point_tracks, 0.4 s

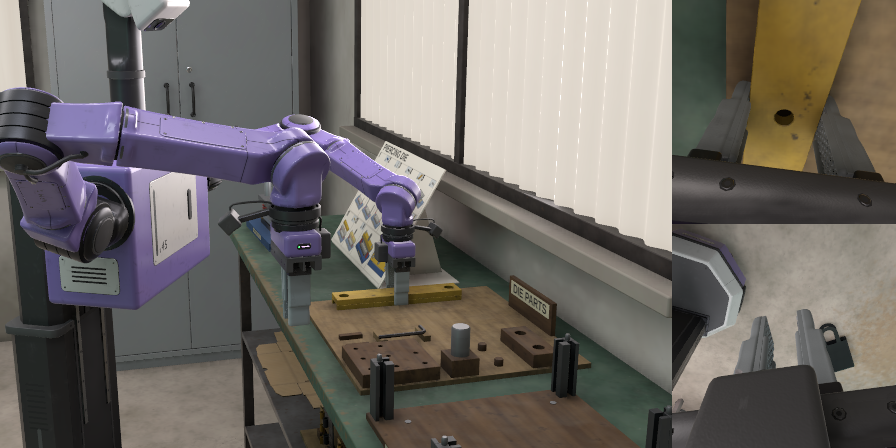R -55 122 1198, 0 97 25, 28 24 -93, 22. L 128 149 1828, 0 97 24, 23 24 -94, 49. Base. Camera 1404, 0 -97 -25
0: (294.1, 227.3, 1.169)
1: (291.6, 306.7, 1.218)
2: (298.8, 316.7, 1.179)
10: (396.6, 238.6, 1.798)
11: (400.8, 299.0, 1.795)
12: (391.1, 288.7, 1.860)
base: (0.000, 0.000, 0.000)

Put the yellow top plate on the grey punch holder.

0: (294.2, 227.2, 1.169)
1: (291.6, 306.6, 1.218)
2: (298.8, 316.6, 1.179)
10: (393.9, 227.2, 1.791)
11: (397.4, 287.1, 1.792)
12: (389.0, 278.5, 1.848)
